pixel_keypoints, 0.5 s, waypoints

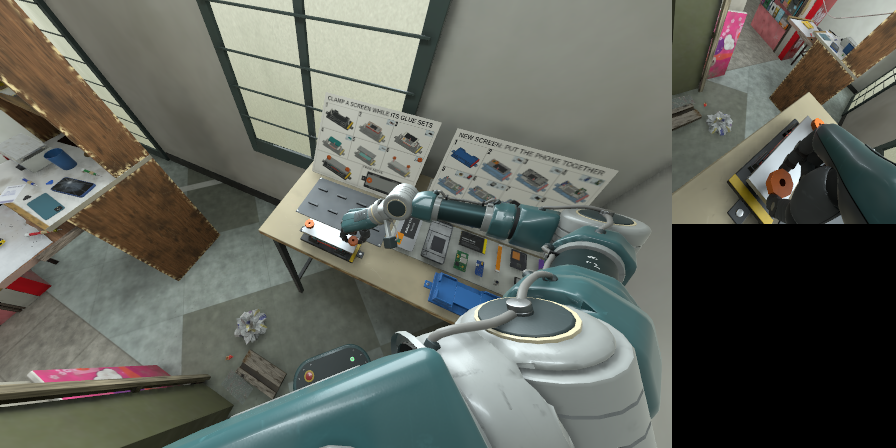R 53 51 701, 1 54 84, -99 -13 9, 14, tips 15 26 124, 15 65 126, 7 45 63, -10 42 56, -22 42 51. Base. Head -18 57. Camera 691, 0 -54 -84

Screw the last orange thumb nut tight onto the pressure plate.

R518494513519525512512524511t502522493i504479492m500499500r500500500l501499501 B500500500
